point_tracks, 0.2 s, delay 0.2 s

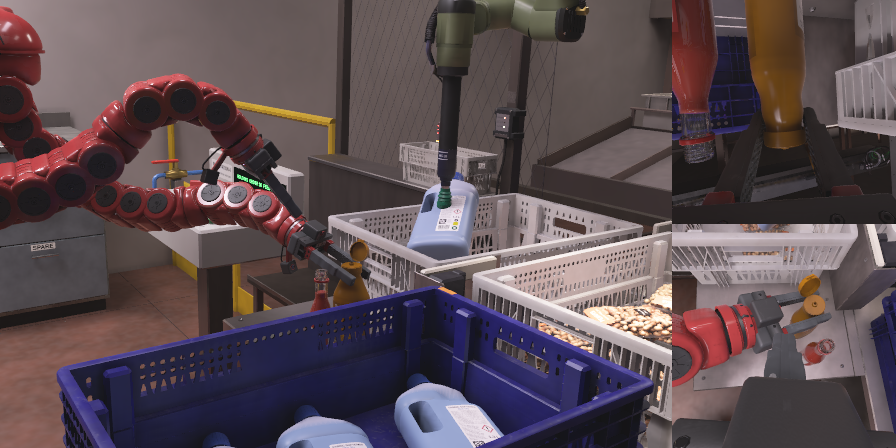R -75 -25 1255, 54 72 44, 41 24 -88, 0. L 37 94 1270, 74 50 -46, 61 -19 77, 37. Camera 570, 2 -97 -25
0: (253.9, 159.0, 1.202)
1: (291.3, 208.0, 1.264)
2: (295.2, 210.5, 1.246)
10: (308.0, 241.2, 1.325)
11: (364.3, 270.8, 1.293)
12: (346.0, 278.5, 1.248)

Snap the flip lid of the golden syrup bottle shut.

0: (284.7, 160.3, 1.275)
1: (319.0, 206.3, 1.337)
2: (323.1, 208.6, 1.320)
10: (277.2, 236.6, 1.368)
11: (328.3, 266.3, 1.325)
12: (309.0, 272.6, 1.287)
